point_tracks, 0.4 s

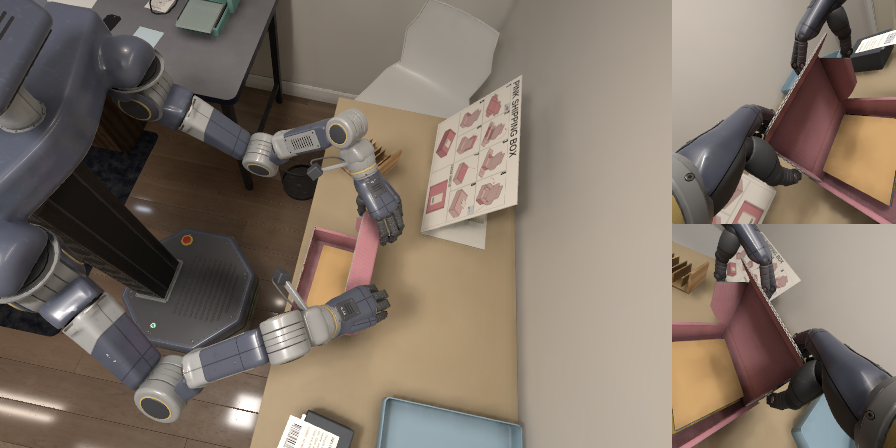R 44 172 768, 15 31 94, 87 -49 3, 68, tips 14 5 124, 21 88 125, 4 88 126, -13 89 121, -27 88 109. L 88 9 847, 7 59 80, -56 -64 52, 69, tips 14 -5 124, 21 -89 126, 4 -89 126, -12 -88 121, -27 -89 109. Base. Camera 1753, 7 -42 -91
0: (349.9, 298.0, 0.656)
1: (337.7, 315.4, 0.767)
2: (374.4, 294.5, 0.769)
3: (0.014, 0.005, 0.124)
4: (0.021, 0.088, 0.125)
5: (0.004, 0.088, 0.126)
6: (-0.013, 0.089, 0.121)
7: (-0.027, 0.088, 0.109)
10: (373.9, 192.7, 0.750)
11: (361.5, 214.7, 0.870)
12: (385.2, 239.6, 0.824)
13: (0.014, -0.005, 0.124)
14: (0.021, -0.089, 0.126)
15: (0.004, -0.089, 0.126)
16: (-0.012, -0.088, 0.121)
17: (-0.027, -0.089, 0.109)
base: (0.000, 0.000, 0.000)

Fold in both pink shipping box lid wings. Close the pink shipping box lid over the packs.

0: (325.5, 298.4, 0.670)
1: (322.6, 312.4, 0.785)
2: (357.5, 291.8, 0.779)
3: (0.016, 0.006, 0.124)
10: (353.7, 189.3, 0.771)
11: (347.2, 215.6, 0.886)
12: (369.3, 237.6, 0.834)
13: (0.016, -0.006, 0.124)
14: (0.021, -0.088, 0.126)
15: (0.004, -0.089, 0.125)
17: (-0.027, -0.091, 0.109)
